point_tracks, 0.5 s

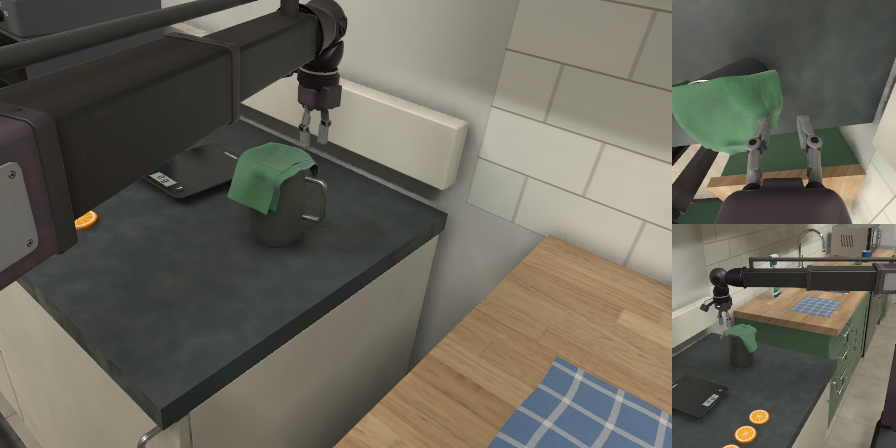R -38 -147 926, -9 84 53, 73 -31 61, 29. Camera 1398, 9 -84 -53
0: (317.9, 70.2, 0.862)
1: (302.2, 141.7, 0.911)
2: (323.4, 135.7, 0.941)

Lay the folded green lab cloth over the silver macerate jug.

0: (319.4, 51.0, 0.846)
1: (303.4, 124.8, 0.894)
2: (324.9, 119.3, 0.924)
